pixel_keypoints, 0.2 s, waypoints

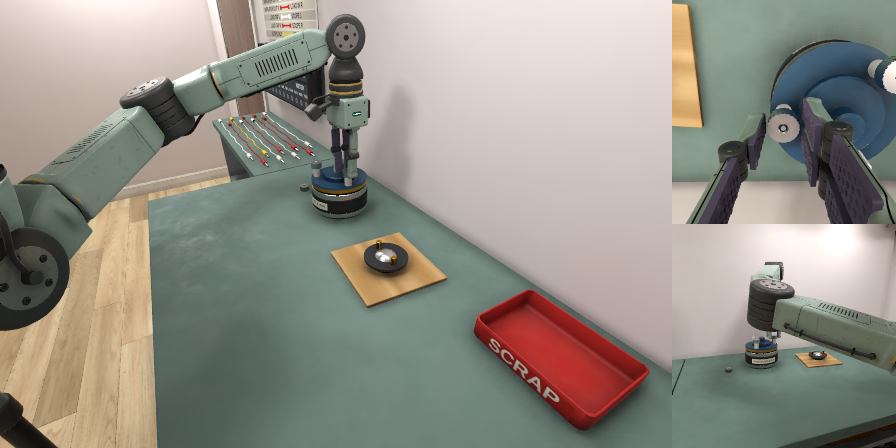R 25 -125 705, 4 84 54, -44 -47 76, 30. Base. Camera 403, -4 -84 -54

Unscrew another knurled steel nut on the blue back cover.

R509328500515417507506409494 B500500500
